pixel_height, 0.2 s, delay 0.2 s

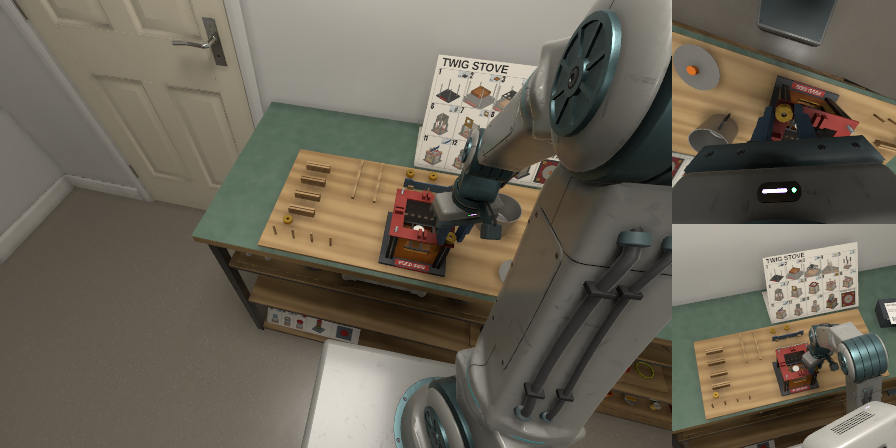R 235 566 372, 0 100 0, -99 0 -15, 29. Camera 710, 0 81 58, 100 0 0

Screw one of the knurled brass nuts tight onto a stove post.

R450235147500510499505
